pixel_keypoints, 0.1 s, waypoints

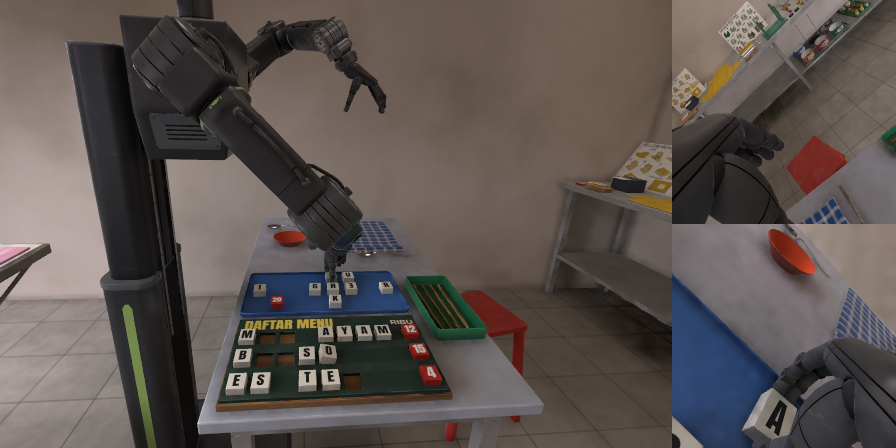R -15 143 1001, -3 94 33, -16 -33 93, 35, tips 13 14 104, 20 62 105, 6 62 105, -9 34 55, -18 33 50. L 77 -314 964, -3 95 32, -99 1 -11, 81, tips 13 10 103, 18 -89 104, 3 -90 105, -11 -90 102, -24 -88 86. Base. Camera 482, 3 -95 -32

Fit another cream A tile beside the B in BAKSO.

R495514500495579504493568496t500503500i500498500m500497500l501500499 L530256500509326500545328500 B500500500
